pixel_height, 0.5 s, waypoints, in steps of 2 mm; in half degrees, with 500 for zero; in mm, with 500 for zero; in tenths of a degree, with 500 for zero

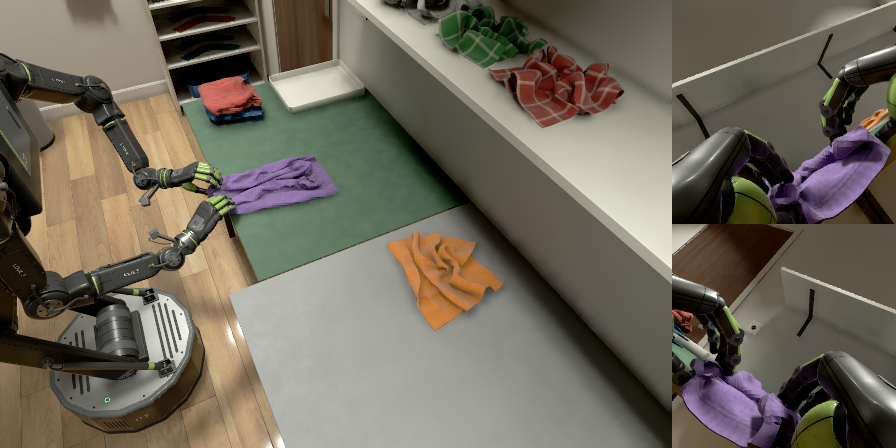R -332 985 905, 49 51 71, 29 -86 41, 17, tips 16 36 121, 21 65 124, 4 72 124, -13 72 121, -27 74 109. L -375 989 993, 85 52 -8, -51 86 4, 21, tips 16 -33 122, 21 -66 124, 4 -70 124, -12 -70 121, -28 -72 109. Base. Camera 1803, 0 76 65, 100 0 0

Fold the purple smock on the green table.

R222207413500500500502t499494503i500498500m500495501r500490500l500490500 L212186411500500500499t499504501i500503501m500505500r500508500l500508500 B500500500
